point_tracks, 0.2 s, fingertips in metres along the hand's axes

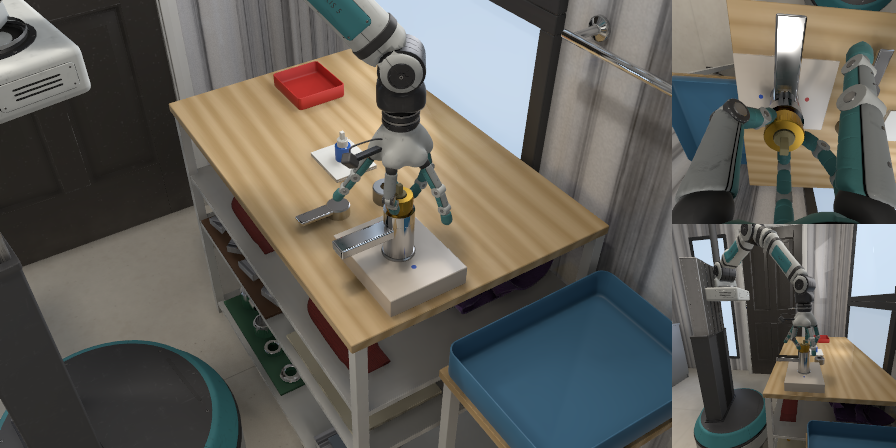R 108 -46 1231, 4 76 65, 36 -62 70, 41, tips 0 -28 146, 99 -32 140, 16 24 146, -16 23 145, -89 -29 145. Base. Camera 937, -4 -76 -65
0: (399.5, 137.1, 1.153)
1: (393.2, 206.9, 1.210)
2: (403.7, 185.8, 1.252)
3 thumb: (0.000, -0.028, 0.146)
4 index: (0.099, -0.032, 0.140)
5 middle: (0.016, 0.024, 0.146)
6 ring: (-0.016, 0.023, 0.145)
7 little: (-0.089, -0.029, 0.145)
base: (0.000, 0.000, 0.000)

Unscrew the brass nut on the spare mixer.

0: (399.6, 136.2, 1.152)
1: (400.5, 203.7, 1.213)
2: (396.6, 187.2, 1.248)
3 thumb: (0.000, -0.001, 0.130)
4 index: (0.100, -0.032, 0.140)
5 middle: (0.004, 0.002, 0.133)
6 ring: (-0.002, 0.003, 0.132)
7 little: (-0.089, -0.028, 0.145)
